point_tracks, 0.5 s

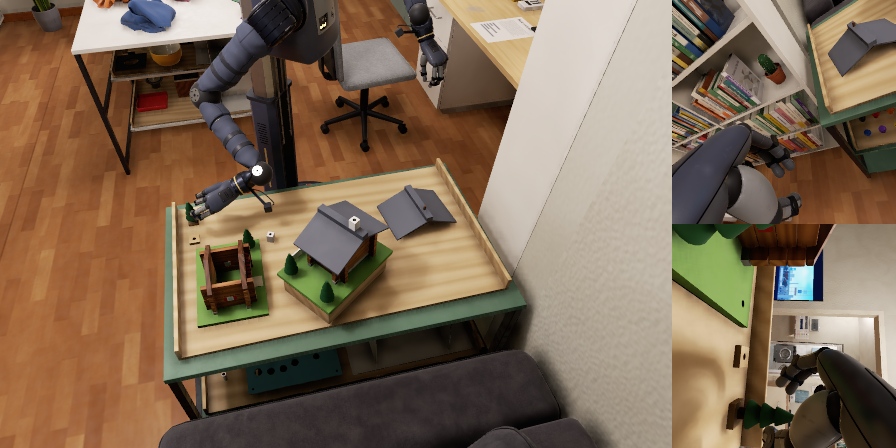R -412 -44 1471, -76 20 61, -45 51 -73, 44, tips 15 17 124, 24 77 125, 7 76 125, -10 40 66, -21 39 60. L 331 -511 1712, 1 67 74, -57 -61 55, 24, tips 15 -27 124, 24 -66 125, 6 -66 125, -10 -40 66, -21 -39 60. Base. Camera 1144, -1 -67 -74
0: (224.9, 199.6, 1.397)
1: (207.3, 203.8, 1.494)
2: (193.5, 213.9, 1.447)
3: (0.015, 0.017, 0.124)
4: (0.024, 0.077, 0.125)
5: (0.007, 0.076, 0.125)
6: (-0.010, 0.040, 0.066)
7: (-0.021, 0.039, 0.060)
10: (432.7, 48.2, 1.623)
11: (423.7, 77.2, 1.724)
12: (432.0, 82.6, 1.700)
13: (0.015, -0.027, 0.124)
14: (0.024, -0.066, 0.125)
15: (0.006, -0.066, 0.125)
16: (-0.010, -0.040, 0.066)
17: (-0.021, -0.039, 0.060)
base: (0.000, 0.000, 0.000)

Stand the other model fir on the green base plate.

0: (223.3, 200.3, 1.400)
1: (205.6, 204.0, 1.497)
2: (191.7, 214.2, 1.450)
10: (432.8, 48.2, 1.623)
11: (423.8, 77.1, 1.724)
12: (432.1, 82.6, 1.700)
17: (-0.021, -0.039, 0.059)
